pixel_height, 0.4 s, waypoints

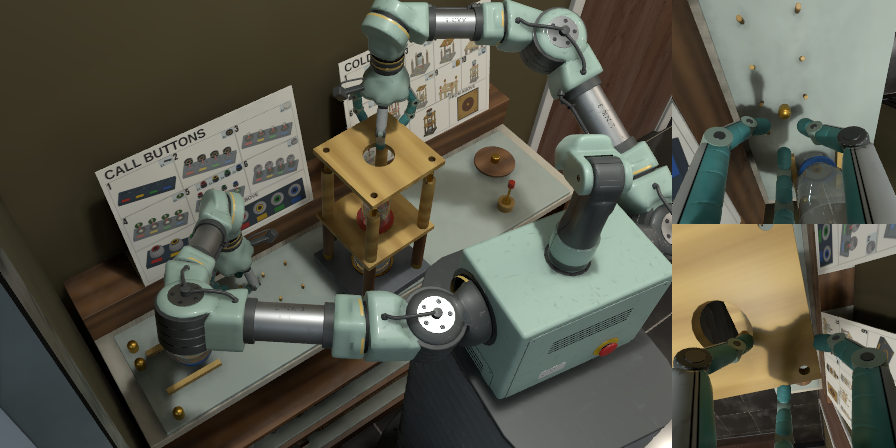R 90 963 985, 1 100 1, 13 -1 99, 73, tips 0 -46 146, 39 21 146, -37 21 146. L -209 1249 811, 0 100 0, 82 -1 -57, 36, tips 0 26 146, 22 -13 146, -22 -13 146. Base. Camera 1345, 0 79 61, 100 0 0

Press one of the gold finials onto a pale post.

R381127381499500501486t500528492i469478487m529480488 L237289073501500500499t500499500i500500500m500500500 B500500500
